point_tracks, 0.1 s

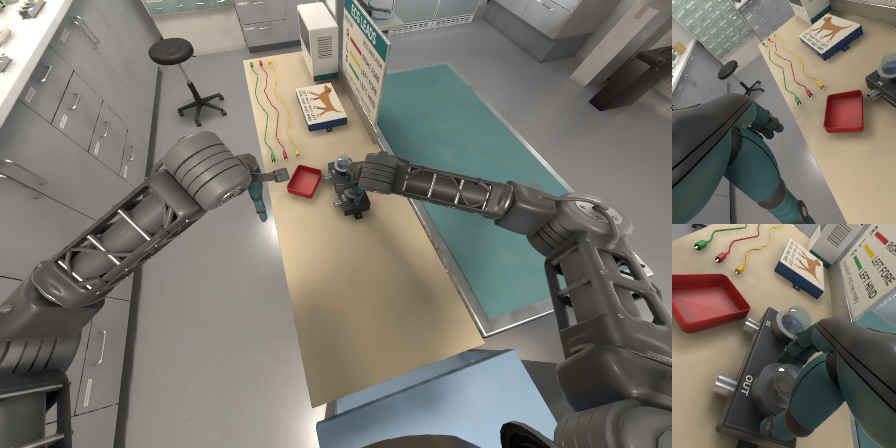R 57 -102 684, -1 47 89, -14 -88 46, 62, tips 15 8 124, 24 85 126, 7 85 125, -10 40 66. L -171 -66 499, 0 46 89, 29 85 -44, 96, tips 15 12 123, 21 -106 124, 4 -106 125, -13 -107 122. Camera 624, 0 -46 -89
0: (357.4, 162.0, 0.578)
1: (356.2, 200.9, 0.665)
2: (351.3, 179.2, 0.703)
3: (0.015, 0.008, 0.124)
4: (0.024, 0.085, 0.126)
5: (0.007, 0.085, 0.125)
6: (-0.010, 0.040, 0.066)
10: (237.5, 153.3, 0.392)
11: (262.0, 214.9, 0.473)
12: (254.9, 173.6, 0.524)
13: (0.015, 0.012, 0.123)
14: (0.021, -0.106, 0.124)
15: (0.004, -0.106, 0.125)
16: (-0.013, -0.107, 0.122)

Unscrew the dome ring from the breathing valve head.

0: (357.1, 162.2, 0.578)
1: (349.3, 200.3, 0.667)
2: (357.3, 179.8, 0.702)
3: (0.015, 0.008, 0.125)
4: (0.024, 0.086, 0.126)
10: (237.3, 153.3, 0.392)
11: (261.8, 214.8, 0.473)
12: (254.7, 173.6, 0.524)
